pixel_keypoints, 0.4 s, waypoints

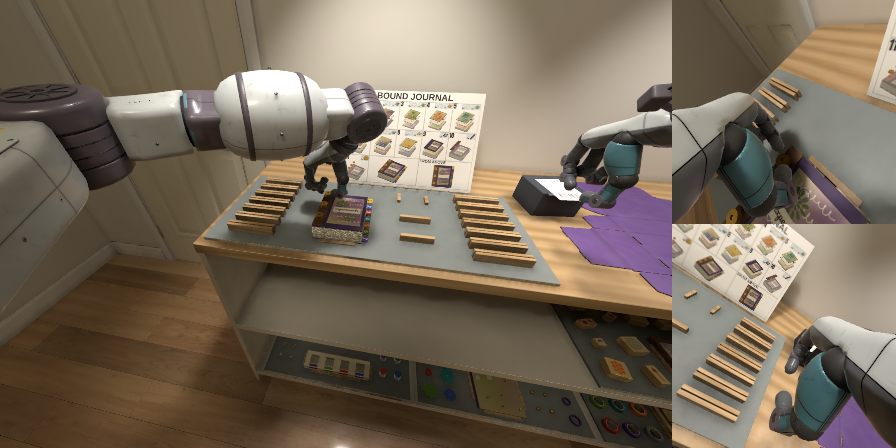R 449 -52 464, 0 79 61, 19 -60 78, 16, tips 24 33 133, 26 84 136, 9 54 93. L -24 -77 680, 6 80 59, 85 27 -45, 11, tips 24 -36 133, 26 -80 135, 9 -54 93. Base. Camera 413, 0 -79 -61

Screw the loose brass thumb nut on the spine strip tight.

R783358499745465495732449504t500500500i500500500m500500500 L487395496495458509487459490t500500500i500500500m500500500 B500500500
